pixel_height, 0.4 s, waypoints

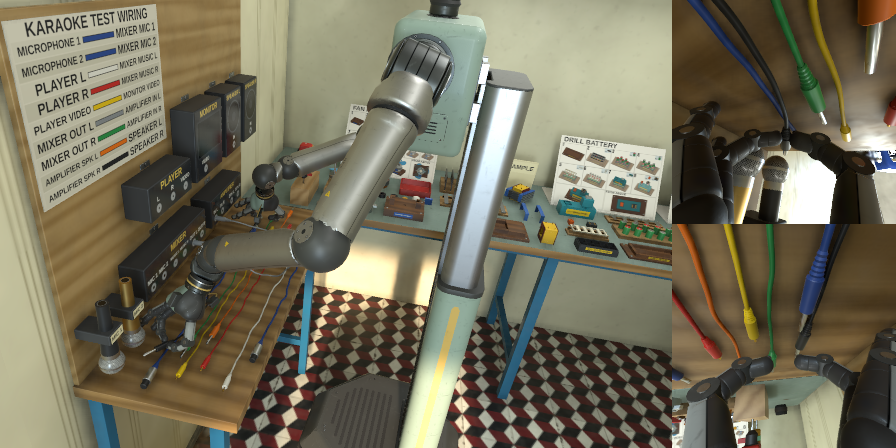R -171 789 1445, -4 87 48, -100 -8 5, 21, tips 0 -20 129, 23 101 131, 0 18 130, -23 102 129. L -315 797 823, -42 84 -35, 74 9 -67, 7, tips 0 15 130, 23 -78 145, 0 -10 131, -23 -77 146. Base. Camera 821, 4 48 88, 100 -9 0

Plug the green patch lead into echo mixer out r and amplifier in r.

R262218026496502501504t500498500i500503497m500502500r500500500 L165343024500500500493t500490494i500500500m500515491r500500500 B500500500
